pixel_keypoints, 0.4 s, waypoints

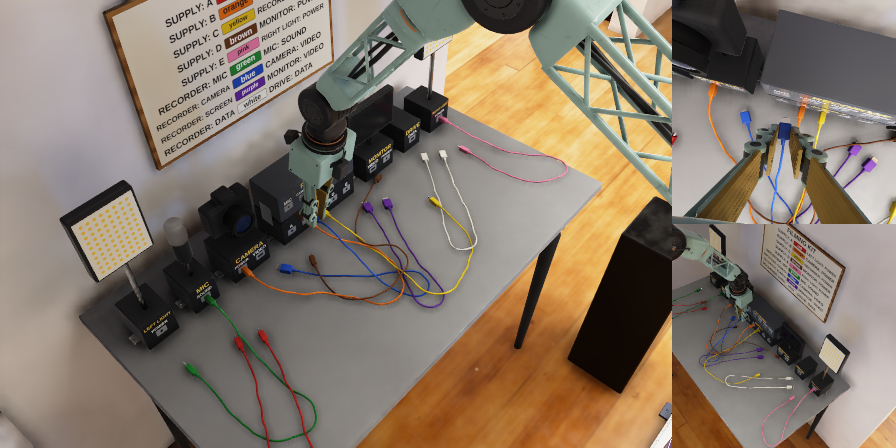R -48 -25 1437, -10 60 79, 61 -59 53, 20. Base. Camera 1168, -4 -67 -74

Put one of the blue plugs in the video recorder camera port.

R482410510475464515482457507 B500500501
